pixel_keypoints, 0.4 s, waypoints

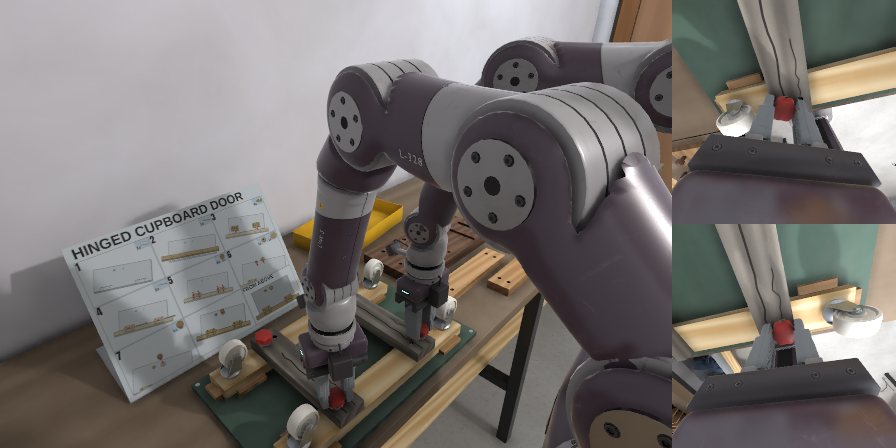R 160 198 833, 3 88 47, 75 -33 58, 29. L -2 274 700, 3 88 47, 95 -18 27, 29. Base. Camera 636, -3 -88 -47

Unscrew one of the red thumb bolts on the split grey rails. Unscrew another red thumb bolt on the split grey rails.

R587576497572665493592642503 L494667500515744501479759496 B500500500
